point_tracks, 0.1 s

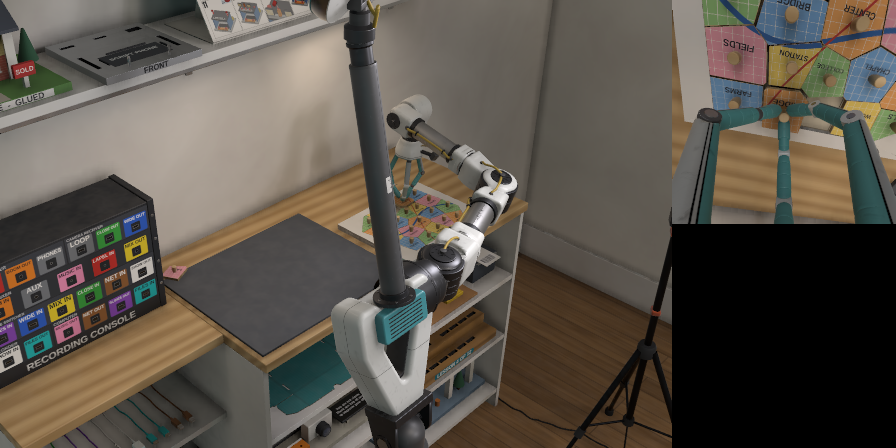R 203 -85 2575, -8 82 56, -88 21 -43, 8, tips 0 -10 199, 9 5 199, -10 6 199. Base. Camera 1332, 0 -85 -53
0: (406.6, 160.9, 2.508)
1: (405.6, 194.1, 2.581)
2: (397.8, 195.9, 2.569)
3: (0.000, -0.010, 0.199)
4: (0.009, 0.005, 0.199)
5: (-0.010, 0.006, 0.199)
base: (0.000, 0.000, 0.000)

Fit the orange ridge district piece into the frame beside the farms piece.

0: (407.5, 161.5, 2.508)
1: (405.3, 195.0, 2.579)
2: (399.8, 196.3, 2.571)
3: (0.000, -0.004, 0.197)
4: (-0.002, 0.000, 0.195)
5: (0.001, -0.001, 0.195)
